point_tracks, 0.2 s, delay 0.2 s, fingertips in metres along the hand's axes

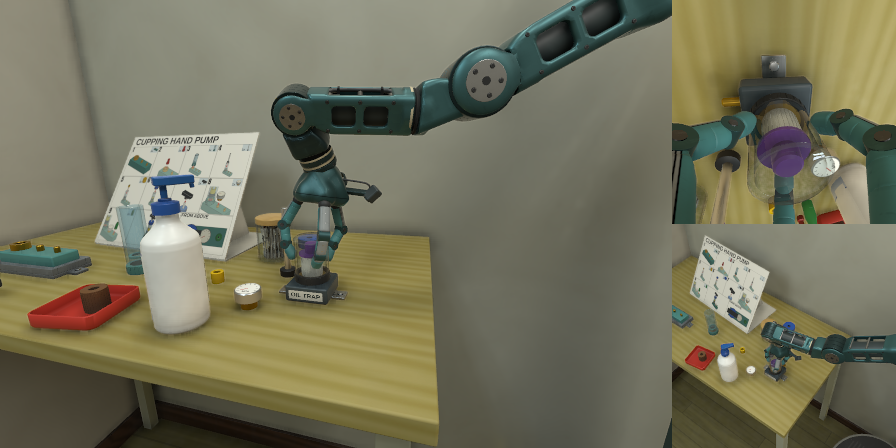R -40 55 549, -13 99 11, -70 -1 -71, 55, tips 0 -35 152, 30 17 152, -33 19 152. Base. Camera 261, -2 -97 -24
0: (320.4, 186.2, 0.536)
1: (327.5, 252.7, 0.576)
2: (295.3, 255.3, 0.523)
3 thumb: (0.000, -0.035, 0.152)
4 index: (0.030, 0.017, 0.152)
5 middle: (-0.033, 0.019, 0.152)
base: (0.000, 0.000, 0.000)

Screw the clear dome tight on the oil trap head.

0: (322.5, 186.9, 0.521)
1: (327.7, 256.4, 0.551)
2: (294.5, 249.6, 0.553)
3 thumb: (0.000, -0.019, 0.147)
4 index: (0.008, 0.005, 0.143)
5 middle: (-0.010, 0.006, 0.144)
